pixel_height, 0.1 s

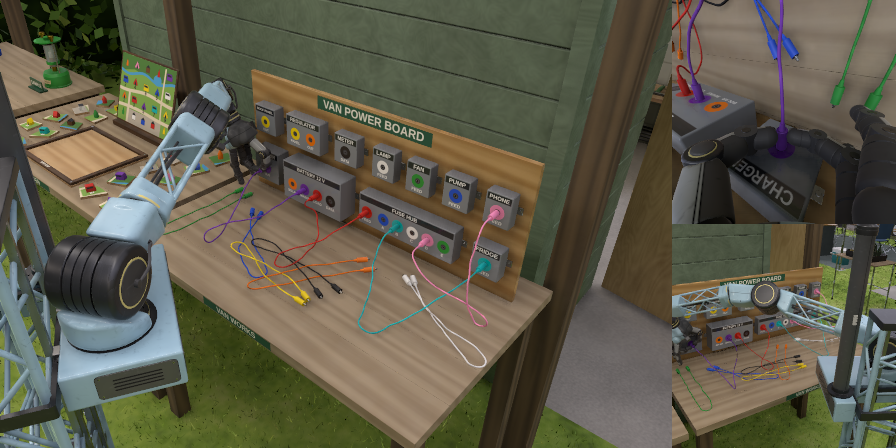R -236 880 1677, 48 85 -20, -64 50 59, 10, tips 0 -20 157, 30 95 176, 0 13 161, -30 95 176. Base. Camera 985, 0 54 84, 100 -1 0

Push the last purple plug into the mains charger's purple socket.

R255172106500500500511t500495500i500516491m500507499r500516491 B500500500
